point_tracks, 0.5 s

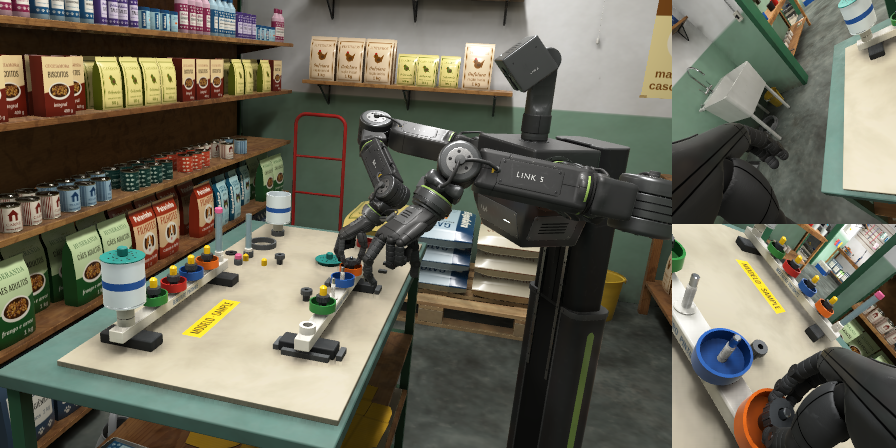R 38 93 1479, -3 96 27, -100 -2 -5, 19, tips 11 22 104, 22 52 105, 5 55 105, -8 34 50, -17 33 45. L 91 81 943, -5 96 28, 91 -7 42, 69, tips 13 2 105, 20 -80 105, 5 -80 105, -8 -33 55, -18 -33 50. Base. Camera 598, 5 -96 -28
0: (351.7, 214.0, 1.447)
1: (357.5, 260.0, 1.480)
2: (342.3, 259.8, 1.478)
3: (0.011, 0.022, 0.104)
4: (0.022, 0.052, 0.105)
5: (0.005, 0.055, 0.105)
6: (-0.008, 0.034, 0.050)
7: (-0.017, 0.033, 0.045)
10: (397.5, 200.8, 0.909)
11: (414.8, 270.1, 0.961)
12: (366.9, 276.0, 0.924)
13: (0.013, 0.002, 0.105)
14: (0.020, -0.080, 0.105)
15: (0.005, -0.080, 0.105)
16: (-0.008, -0.033, 0.055)
17: (-0.018, -0.033, 0.050)
base: (0.000, 0.000, 0.000)

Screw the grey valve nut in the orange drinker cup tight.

0: (352.7, 212.8, 1.448)
1: (351.3, 260.1, 1.470)
2: (348.5, 256.9, 1.492)
3: (0.016, 0.043, 0.097)
4: (0.018, 0.040, 0.101)
5: (0.004, 0.042, 0.100)
6: (-0.008, 0.034, 0.049)
7: (-0.017, 0.034, 0.044)
10: (398.2, 201.5, 0.907)
11: (415.4, 270.9, 0.959)
12: (367.6, 276.9, 0.922)
13: (0.013, 0.001, 0.105)
16: (-0.008, -0.034, 0.055)
